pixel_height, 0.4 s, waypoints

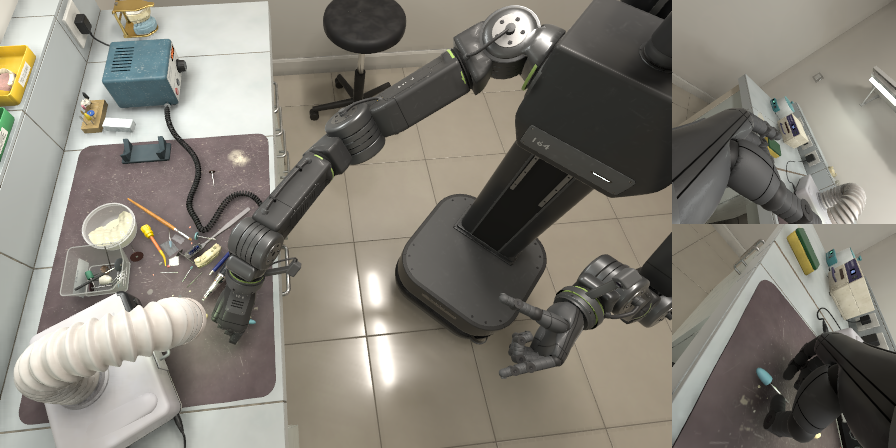R -181 747 160, -29 96 5, -19 0 -98, 10, tips 14 23 91, 14 56 92, 6 37 62, -8 34 55, -18 32 50. L 239 534 93, -99 -13 9, 12 -17 98, 60, tips 13 11 103, 13 -88 104, 5 -37 62, -8 -33 55, -18 -33 50. Camera 753, 1 90 44, 100 -1 0

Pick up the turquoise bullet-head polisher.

R237319004500501500497t500503499i500496499m500500500r500500499l500501499 L505335219500500500499t500500500i500499500m500500501r500500501l500500500
